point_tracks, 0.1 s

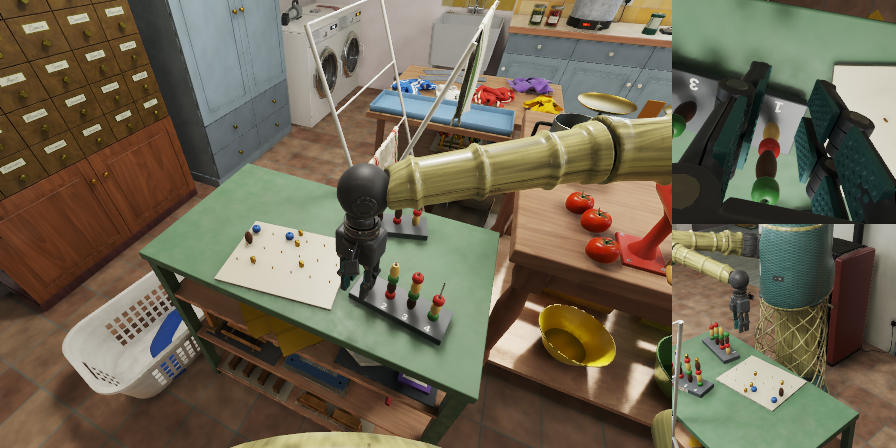R 46 118 666, 1 73 68, -84 -36 40, 30. Base. Head 0 43. Camera 681, 0 -74 -68
0: (360.0, 239.4, 0.584)
1: (368.1, 285.6, 0.655)
2: (346.8, 275.0, 0.676)
base: (0.000, 0.000, 0.000)
head: (0.001, 0.743)

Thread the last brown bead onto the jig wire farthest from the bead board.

0: (336.7, 231.5, 0.611)
1: (346.6, 276.7, 0.683)
2: (326.7, 266.6, 0.703)
